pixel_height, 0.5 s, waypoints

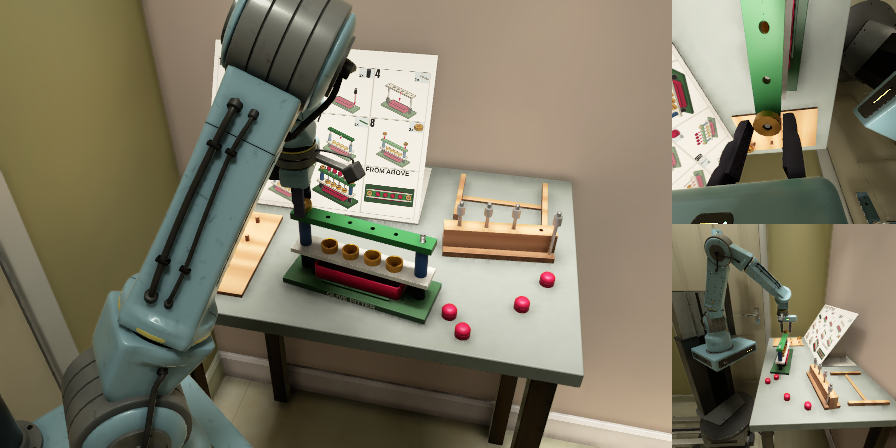R -74 587 792, 1 100 0, -16 0 -99, 36. Base. Camera 736, -2 62 79, 100 3 0

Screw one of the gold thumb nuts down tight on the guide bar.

R306205148499427500464 B500500500
